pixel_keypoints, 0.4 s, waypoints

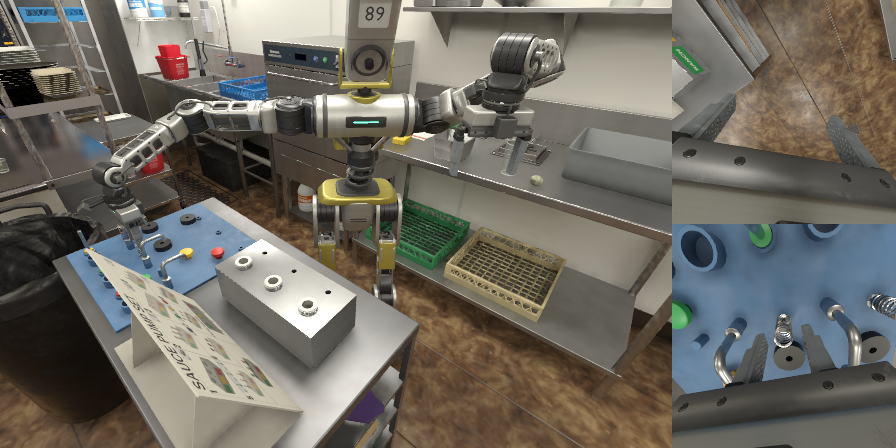R -592 45 966, -1 83 55, -74 -37 56, 42. L 301 -113 666, 0 83 55, 100 -2 4, 110. Base. Camera 646, 0 -83 -55

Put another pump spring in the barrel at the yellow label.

R287469500302524512299519488 L661326500 B500500500
